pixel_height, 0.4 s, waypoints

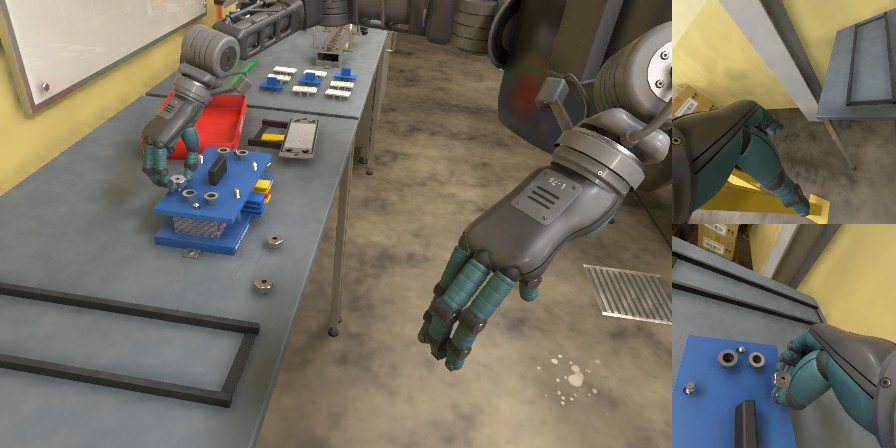R -250 443 775, 1 100 0, -66 0 -75, 22, tips 15 28 124, 24 64 125, 5 65 125, -10 42 56. L 146 304 325, 0 100 0, 85 0 53, 96, tips 15 12 123, 21 -106 124, 4 -106 125, -12 -107 122. Base. Camera 533, 3 56 83, 100 -5 0

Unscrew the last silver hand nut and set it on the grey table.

R175177092499428500485t500518495i499493498m500491497r499501499 L484311229 B500500500
